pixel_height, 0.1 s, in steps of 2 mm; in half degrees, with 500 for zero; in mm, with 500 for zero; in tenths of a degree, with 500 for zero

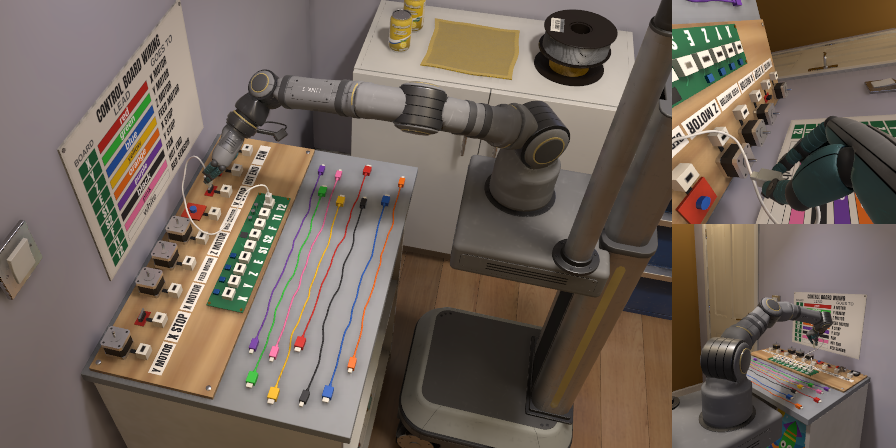R -260 965 1018, -55 83 8, -30 -11 -95, 1, tips 13 30 105, 13 50 106, 6 37 53. Base. Camera 1960, 0 74 68, 100 0 0

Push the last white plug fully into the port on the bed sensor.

R212194468509494508499t501511496i502488496m500500501 B500500500
